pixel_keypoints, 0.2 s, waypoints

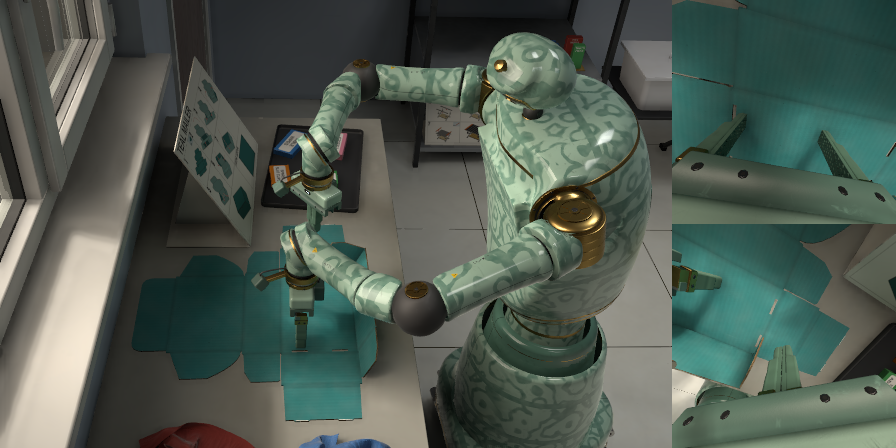R -47 4 1754, -6 75 66, -67 -52 53, 0. L -73 202 1658, -5 77 63, -5 -63 77, 100. Base. Camera 1941, 4 -77 -63

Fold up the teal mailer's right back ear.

R469434509470501508465494509 L465590504464620506465687503 B500500500
